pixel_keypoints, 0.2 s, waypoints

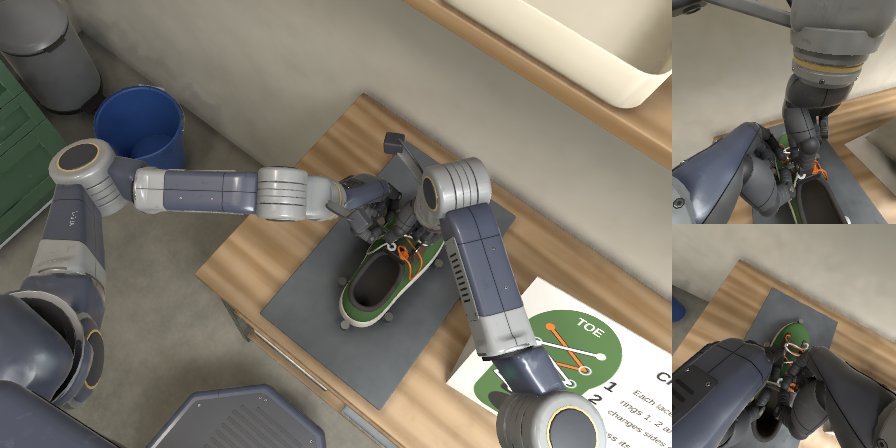R 92 21 886, -53 56 64, 55 -34 76, 0, tips 17 37 106, 19 52 108, 6 43 67, -10 41 60, -21 40 54. L 80 6 892, 35 60 72, -60 73 -32, 3, tips 17 -33 107, 18 -61 108, 7 -43 74, -10 -41 65, -22 -39 59. Base. Camera 1011, 6 -37 -93

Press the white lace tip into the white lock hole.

R592439497550517497556512497t500501499i500498498m500500501r500500500l500500501 L522432504543512501551496501t500501500i500500500m499500499r500501501l500500500 B500500500
